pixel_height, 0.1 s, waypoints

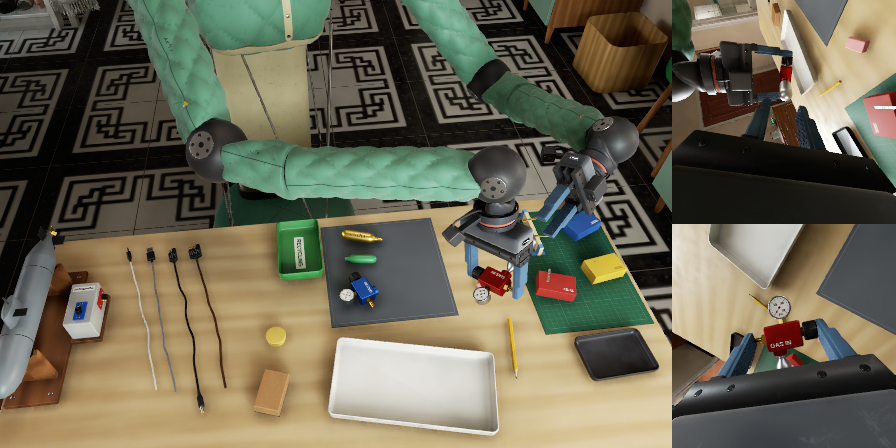R 262 792 554, 13 96 -26, -65 28 71, 82. L 364 747 643, -65 31 -69, 49 87 -8, 36. Camera 920, -1 76 65, 100 2 0

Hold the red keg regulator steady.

R495278130501502499490 L544226169499500500500
